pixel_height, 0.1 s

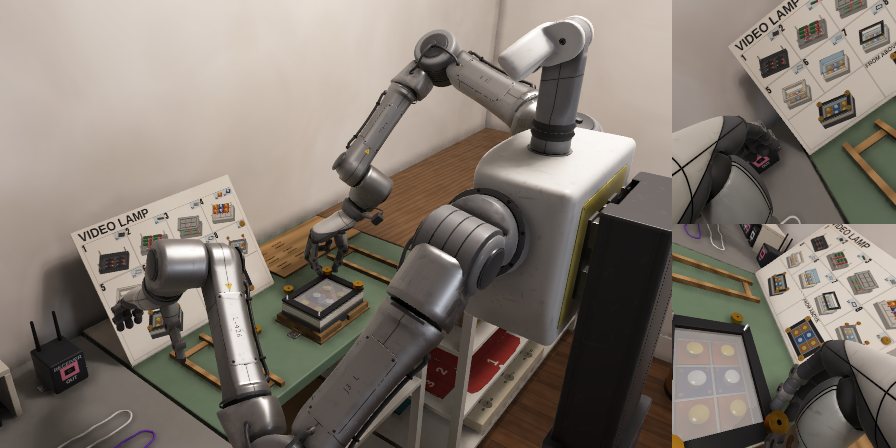R -16 752 1258, -1 100 0, -99 -1 -14, 19, tips 16 32 134, 26 68 135, 7 68 135, -11 43 71. L -313 668 864, 0 100 0, 78 0 -63, 104, tips 7 24 126, 25 -126 126, 7 -126 127, -11 -127 123. Base. Camera 830, 0 45 89, 100 -1 0

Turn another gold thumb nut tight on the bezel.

R326267077499542501483t501509498i499496498m500498499r500500497 L158338162t500499500m500501500r500500500 B500500500
